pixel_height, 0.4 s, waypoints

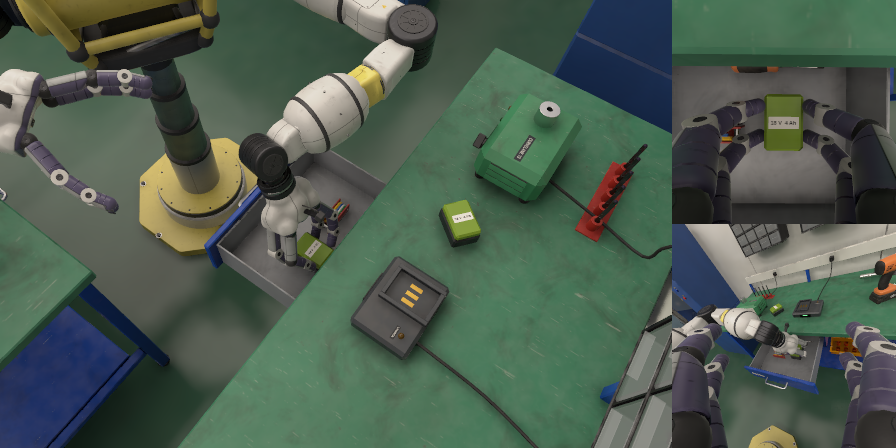R -375 802 588, 93 37 -8, -22 34 -92, 202, tips 29 -117 235, 29 116 235, -29 116 235, -29 -116 235. L -28 1257 590, 31 92 -22, -59 0 -81, 60, tips 29 42 234, 29 -43 234, -29 -45 234, -29 44 234. Camera 1327, 2 88 47, 100 -3 0

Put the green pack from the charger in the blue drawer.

R122143525 L311251051499500500485t500481494i500528491m500529491r500472491
